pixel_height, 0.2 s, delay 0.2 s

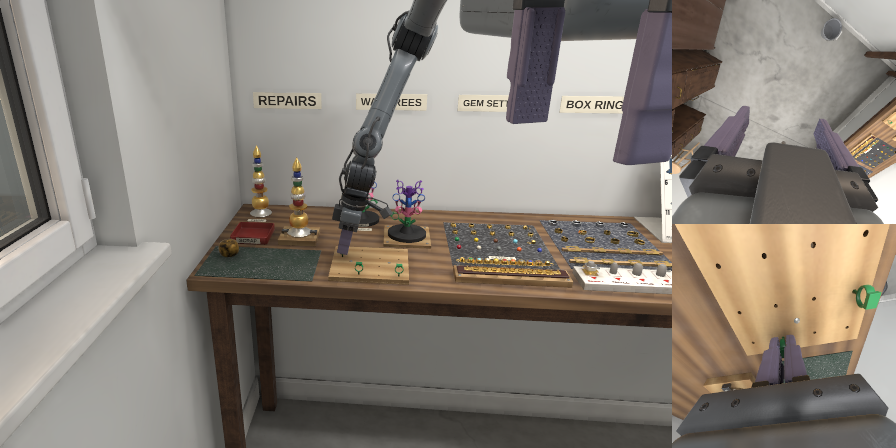R 16 601 1237, -20 98 2, -10 0 -100, 9. L 148 67 314, 0 100 0, -25 0 97, 94. Base. Camera 628, 0 39 92, 100 1 0

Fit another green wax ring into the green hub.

R343242042503496499499 B500500500
